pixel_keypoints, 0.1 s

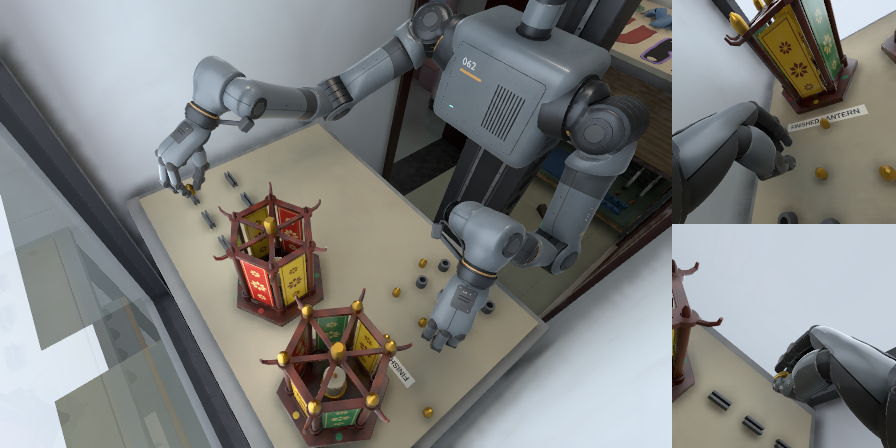R -301 -76 740, -12 67 73, -72 45 -52, 8, tips 17 33 124, 24 57 125, 6 59 125, -14 43 56. L 189 201 690, -4 60 80, 47 -70 54, 13, tips 16 -32 123, 25 -62 124, 6 -62 125, -13 -40 66. Base. Camera 748, 4 -61 -79

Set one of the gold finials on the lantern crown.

R353367438369443443361450447t501512497i500495498m500494498r500500500 L615614500t500500500i500500500m500500500r500500500 B500500500
